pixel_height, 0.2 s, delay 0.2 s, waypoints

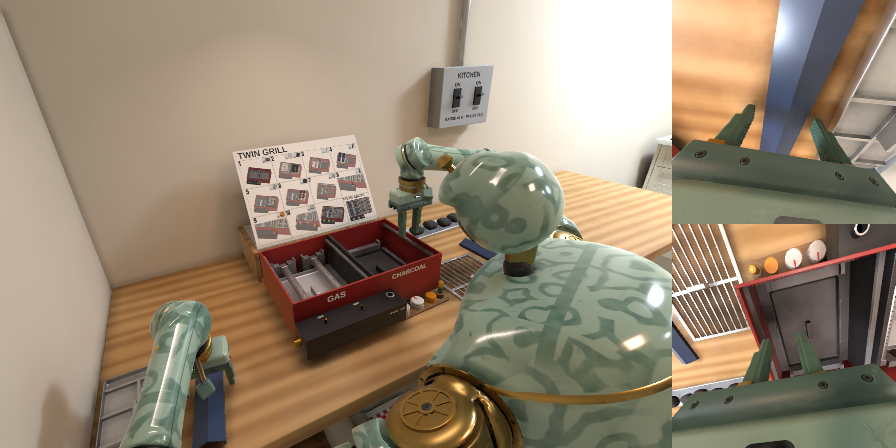R 184 430 849, -1 100 -1, -89 -1 -46, 34. L -285 586 493, -6 97 24, -95 2 -31, 78. Base. Camera 606, -2 43 90, 100 4 0

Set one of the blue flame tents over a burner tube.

R407229176 L208384015499500500460 B500500501
